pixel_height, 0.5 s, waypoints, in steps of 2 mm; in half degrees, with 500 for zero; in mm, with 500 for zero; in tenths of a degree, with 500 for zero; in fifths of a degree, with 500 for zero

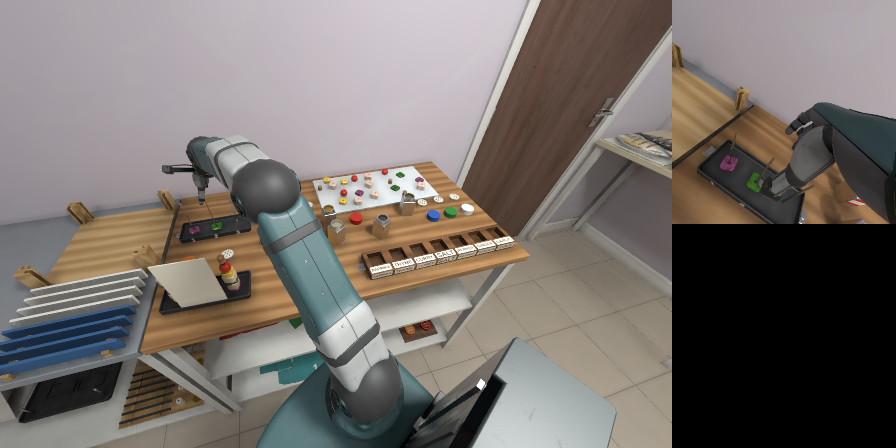R -435 497 659, -28 96 -8, -33 -2 94, 50, tips 17 4 122, 14 95 124, 6 43 74. Base. Head -42 44. Camera 1521, 0 69 72, 100 0 0

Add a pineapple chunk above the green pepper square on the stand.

R201192512500500500518t498486502i501509500m500500500 B500500500
